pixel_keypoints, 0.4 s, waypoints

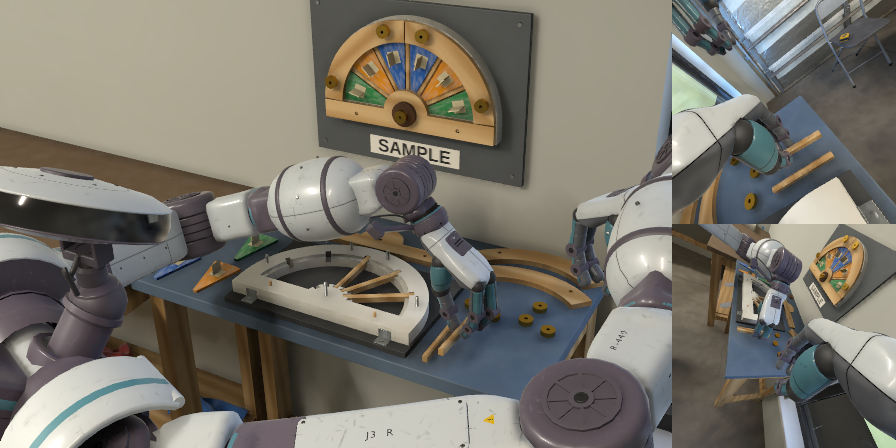R 384 79 1291, 5 87 48, -48 -40 78, 16, tips 22 39 154, 34 76 155, 9 76 155. L 210 165 1490, 6 87 48, -82 -24 52, 5, tips 22 -45 153, 33 -71 154, 9 -71 154. Camera 1755, -5 -88 -48

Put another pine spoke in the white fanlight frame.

R770470500769587501753572499t500500500i500500500m500499500 L589493517583583515594586518t501489497i499505498m500505498
